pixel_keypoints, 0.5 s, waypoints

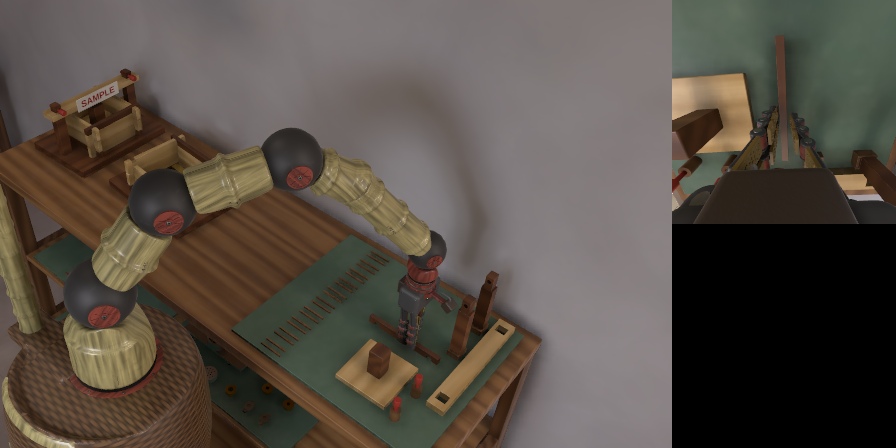R 175 261 1718, -5 75 66, 64 -48 60, 18. Base. Camera 2161, 5 -75 -66

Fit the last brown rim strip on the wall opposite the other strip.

R579615502570671504576662500
